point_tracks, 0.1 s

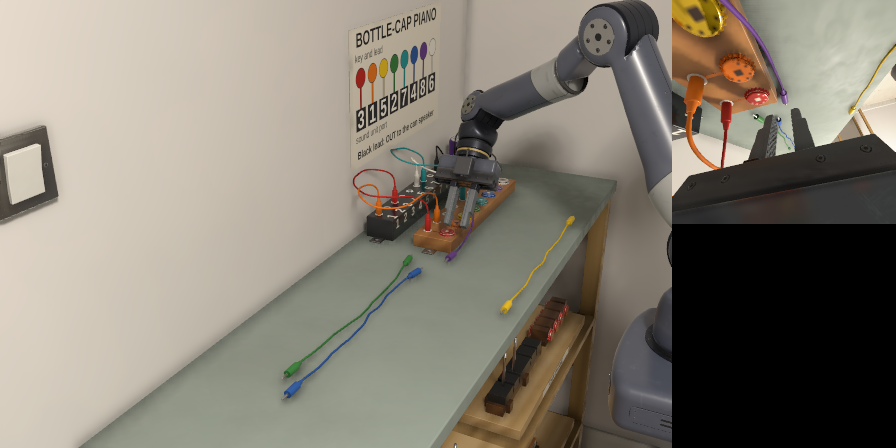R 228 -7 1473, -26 95 -19, 89 16 -43, 21. Base. Camera 1467, -2 -92 -40
0: (470.2, 160.2, 1.496)
1: (445.4, 217.6, 1.482)
2: (466.2, 221.0, 1.464)
base: (0.000, 0.000, 0.000)

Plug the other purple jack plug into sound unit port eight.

0: (471.1, 161.5, 1.502)
1: (445.8, 218.1, 1.485)
2: (466.7, 221.6, 1.467)
